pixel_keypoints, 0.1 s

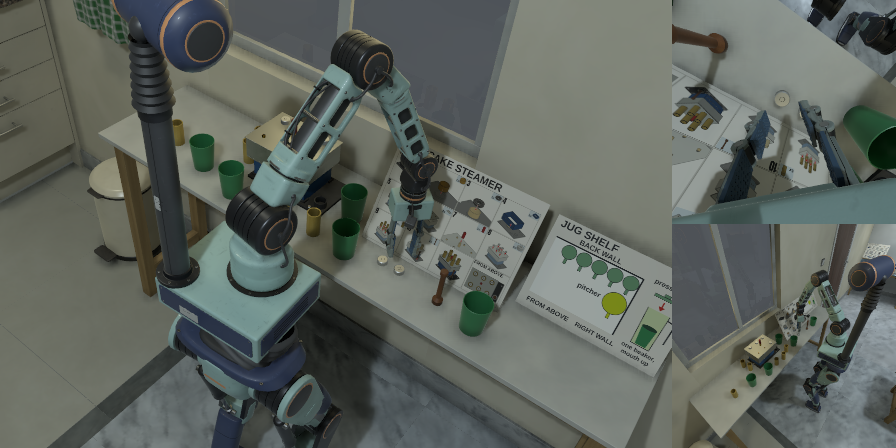R 170 61 1731, -7 72 69, -99 6 -16, 47. Base. Camera 1308, 6 -72 -69

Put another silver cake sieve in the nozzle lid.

R571492505579541505551544505
